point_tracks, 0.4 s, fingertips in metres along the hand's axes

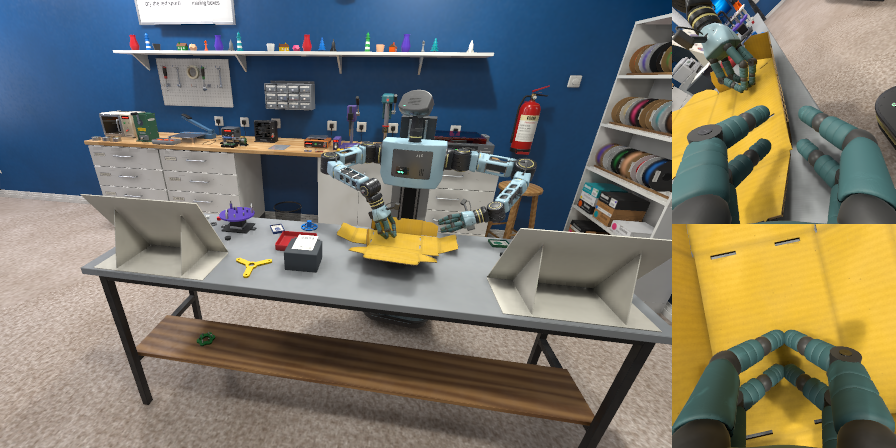R 231 47 1374, 40 90 18, -44 37 -82, 0, tips 19 -6 130, 19 7 130, -19 6 129, -19 -7 128. L 466 8 1402, -92 27 27, 33 22 92, 25, tips 19 21 131, 19 -21 131, -19 -21 131, -19 21 131. Base. Camera 637, 2 -91 -42
0: (378.4, 208.7, 1.352)
1: (389.7, 233.1, 1.382)
2: (388.3, 235.0, 1.366)
3 thumb: (0.019, -0.006, 0.130)
4 index: (0.019, 0.007, 0.130)
5 middle: (-0.019, 0.006, 0.129)
6 ring: (-0.019, -0.007, 0.128)
10: (470.2, 217.3, 1.370)
11: (441.8, 225.9, 1.423)
12: (441.5, 223.7, 1.381)
13 thumb: (0.019, 0.021, 0.131)
14 index: (0.019, -0.021, 0.131)
15 middle: (-0.019, -0.021, 0.131)
16 ring: (-0.019, 0.021, 0.131)
base: (0.000, 0.000, 0.000)

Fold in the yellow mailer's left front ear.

0: (378.3, 210.0, 1.355)
1: (389.8, 234.2, 1.385)
2: (388.3, 236.1, 1.369)
3 thumb: (0.019, -0.005, 0.130)
4 index: (0.019, 0.003, 0.129)
5 middle: (-0.019, 0.006, 0.130)
6 ring: (-0.019, -0.007, 0.129)
10: (462.3, 215.5, 1.354)
11: (433.9, 224.1, 1.410)
12: (433.2, 222.1, 1.368)
14 index: (0.019, -0.022, 0.131)
